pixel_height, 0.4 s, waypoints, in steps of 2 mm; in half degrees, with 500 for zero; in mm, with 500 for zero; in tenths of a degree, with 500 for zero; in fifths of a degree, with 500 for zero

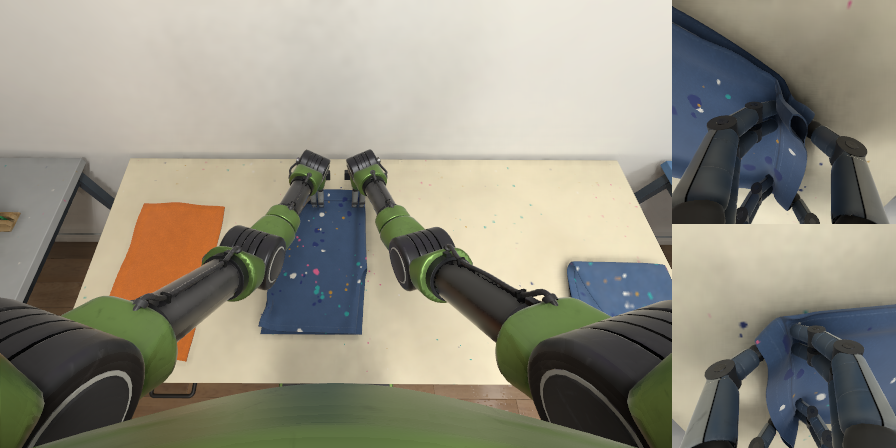R 71 904 551, 0 99 -13, 0 -13 -99, 14, tips 0 -16 146, 12 15 147, -12 15 147. L -59 904 550, 0 99 -13, 1 13 99, 14, tips 0 18 145, 12 -13 147, -12 -14 147. Base. Head 0 63. Camera 1724, 0 89 45, 100 0 0

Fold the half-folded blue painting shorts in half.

R356199408499500500486t500502499i500495499m500491500 L317199408499500500486t500493500i500508499m500506500
